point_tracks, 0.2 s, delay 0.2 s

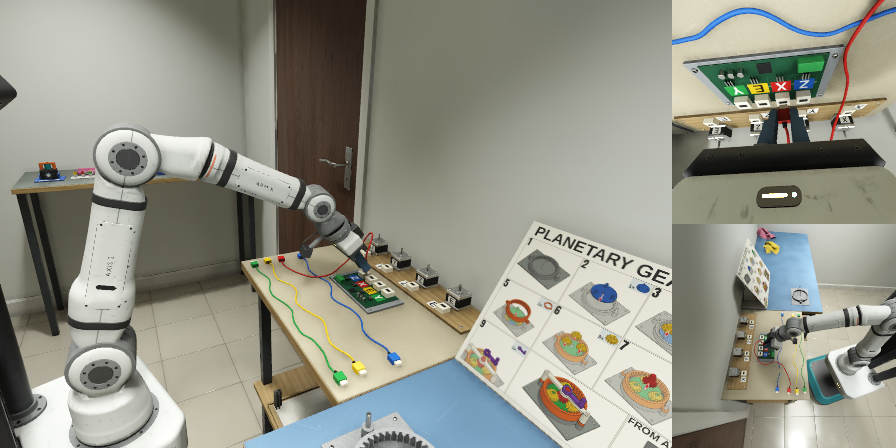R 68 103 974, 50 66 56, -48 -33 81, 17. Camera 495, 4 -94 -35
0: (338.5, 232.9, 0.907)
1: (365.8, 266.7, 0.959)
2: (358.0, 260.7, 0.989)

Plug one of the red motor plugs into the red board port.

0: (344.5, 236.8, 0.920)
1: (369.4, 268.6, 0.979)
2: (365.2, 265.2, 0.995)
